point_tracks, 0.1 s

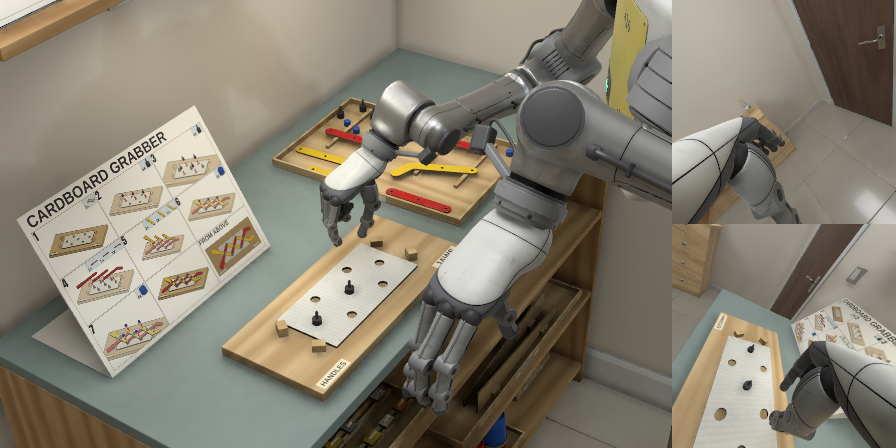R 23 18 1798, 0 83 55, -89 26 -39, 19, tips 15 26 134, 17 73 136, 7 49 77, -11 44 71. L 118 122 996, 4 81 58, 72 -43 55, 104, tips 9 10 133, 25 -112 135, 6 -113 135, -11 -113 131. Base. Camera 1159, -4 -81 -58
0: (349.0, 172.8, 1.732)
1: (358.7, 230.7, 1.806)
2: (338.5, 236.8, 1.791)
3: (0.015, 0.026, 0.134)
4: (0.017, 0.073, 0.136)
5: (0.007, 0.049, 0.077)
6: (-0.011, 0.044, 0.071)
10: (465.7, 251.4, 0.926)
11: (503.0, 321.6, 1.030)
12: (416.9, 387.3, 0.962)
13: (0.009, 0.010, 0.133)
14: (0.025, -0.112, 0.135)
15: (0.006, -0.113, 0.135)
16: (-0.011, -0.113, 0.131)
base: (0.000, 0.000, 0.000)

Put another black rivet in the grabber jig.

0: (352.9, 154.1, 1.778)
1: (361.7, 211.6, 1.851)
2: (343.0, 216.7, 1.838)
3: (0.015, 0.028, 0.134)
4: (0.016, 0.073, 0.136)
5: (0.006, 0.049, 0.079)
6: (-0.011, 0.044, 0.070)
10: (465.8, 250.6, 0.926)
11: (503.1, 321.1, 1.030)
12: (417.0, 386.7, 0.962)
base: (0.000, 0.000, 0.001)
